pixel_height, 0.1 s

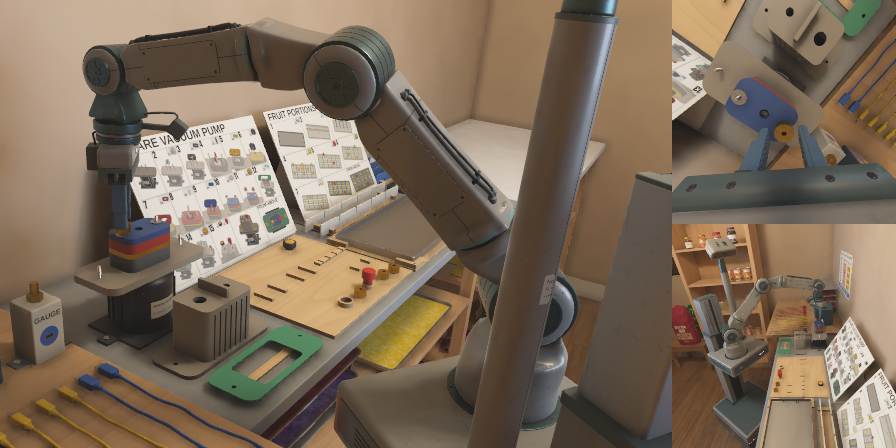R -303 356 895, 0 100 0, 20 0 -98, 35. Base. Camera 563, 3 35 93, 100 -9 0

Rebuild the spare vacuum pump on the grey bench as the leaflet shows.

R138207219500492500500 B500500500
